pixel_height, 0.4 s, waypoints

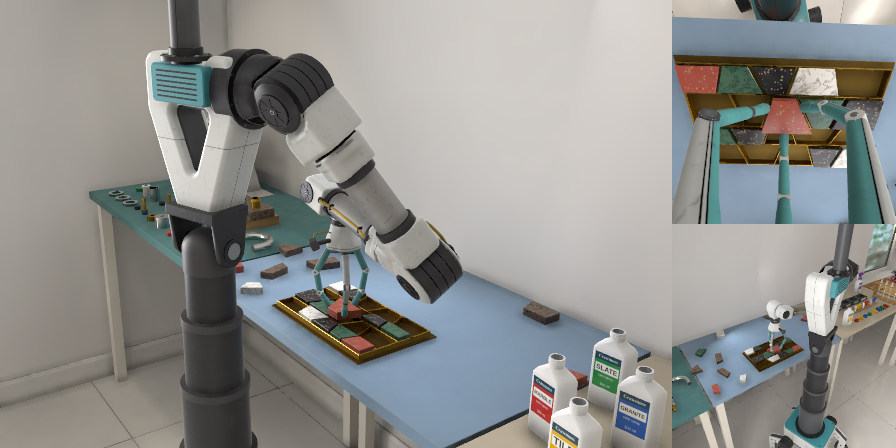R 18 707 1534, 0 100 0, -12 0 99, 50, tips 0 -30 199, 29 17 199, -27 16 199. Base. Camera 752, 0 31 95, 100 0 0

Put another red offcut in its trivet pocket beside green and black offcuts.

R342309038500500500485t500513497i483489495m516492496 B500500500
